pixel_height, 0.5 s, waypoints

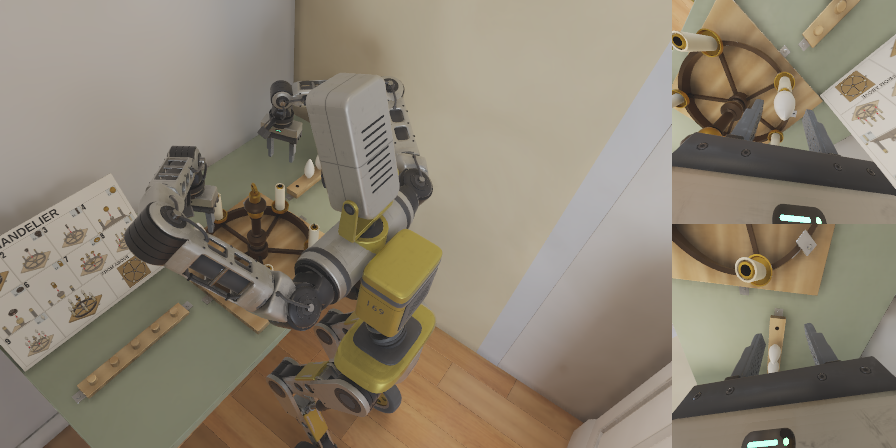R -88 952 1137, -1 100 0, -95 0 30, 56. L -269 914 803, 1 100 -1, -100 1 9, 56. Base. Camera 1147, 6 74 67, 100 -8 0

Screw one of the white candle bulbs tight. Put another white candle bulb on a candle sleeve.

R306148154500500500500 L199236187500499500500 B500500500
